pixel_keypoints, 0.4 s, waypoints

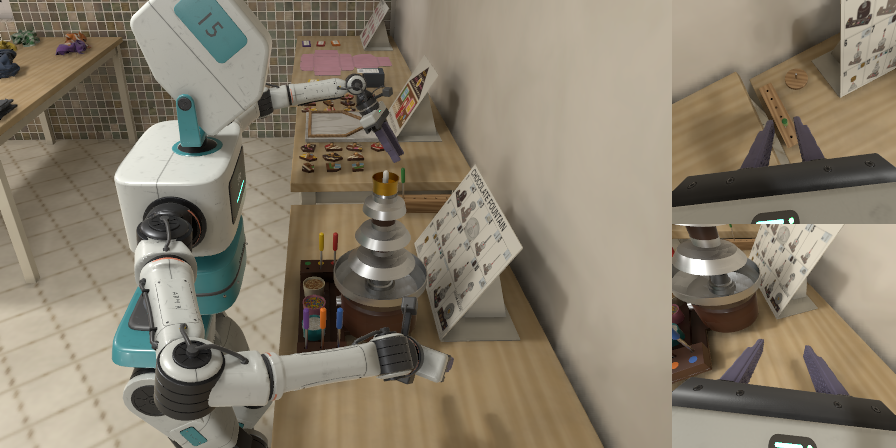R 179 257 1079, 37 21 90, 87 25 -42, 74. L 195 -219 1752, 53 79 31, -32 52 -79, 37. Base. Camera 910, 0 -86 -51

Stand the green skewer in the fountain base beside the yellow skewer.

R575695500568682500613707500 L547378516565430516568417516
